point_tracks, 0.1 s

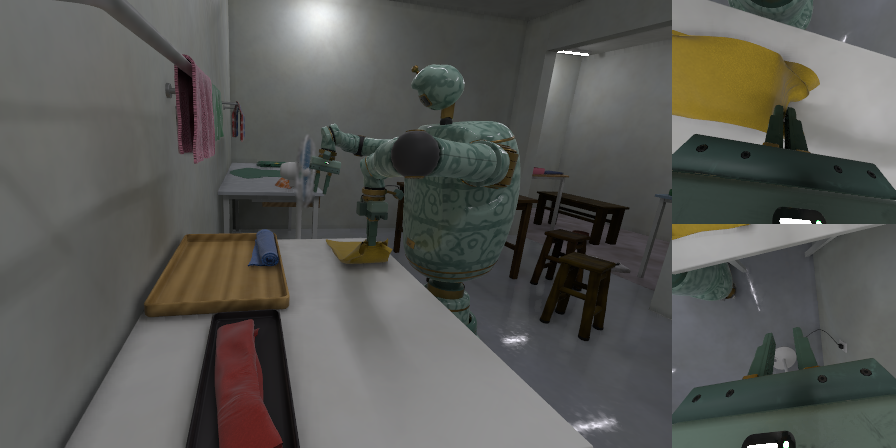R -61 -130 1364, -21 97 16, -95 -16 -27, 26. L 101 49 1021, -4 97 22, 23 23 -95, 5. Base. Camera 386, 6 -96 -26
0: (325.5, 158.2, 1.345)
1: (324.8, 190.3, 1.370)
2: (313.3, 188.1, 1.358)
10: (372.7, 198.6, 0.994)
11: (371.5, 241.1, 1.009)
12: (368.7, 238.7, 1.032)
base: (0.000, 0.000, 0.000)

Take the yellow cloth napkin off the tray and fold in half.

0: (325.5, 158.2, 1.345)
1: (324.9, 190.3, 1.370)
2: (313.3, 188.1, 1.358)
10: (371.0, 192.3, 1.007)
11: (370.1, 234.5, 1.019)
12: (367.1, 232.3, 1.044)
